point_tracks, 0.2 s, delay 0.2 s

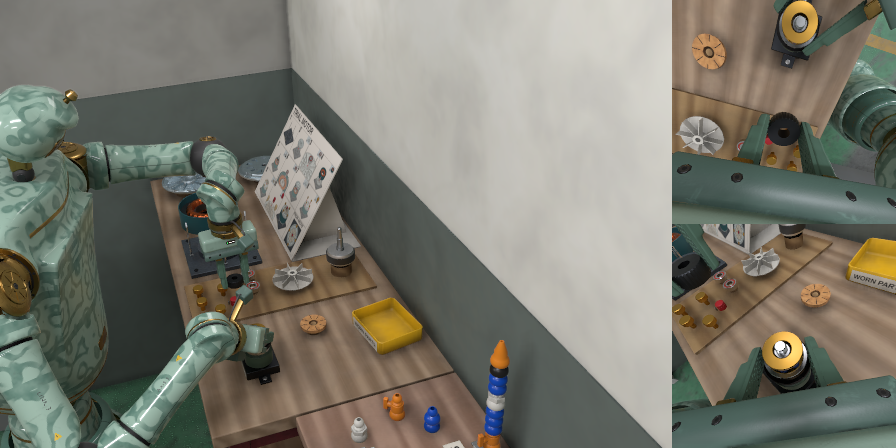R -163 225 1394, 27 12 96, 95 11 -28, 49. L -213 117 1447, 6 86 51, -93 24 -29, 35. Camera 973, -4 -86 -50
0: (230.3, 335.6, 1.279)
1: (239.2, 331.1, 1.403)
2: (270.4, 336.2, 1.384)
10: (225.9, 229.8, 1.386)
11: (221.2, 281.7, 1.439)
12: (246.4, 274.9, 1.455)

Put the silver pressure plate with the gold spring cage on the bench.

0: (229.8, 330.7, 1.273)
1: (240.8, 327.1, 1.396)
2: (267.6, 331.5, 1.380)
10: (225.8, 229.6, 1.385)
11: (223.4, 280.9, 1.440)
12: (244.1, 275.4, 1.453)
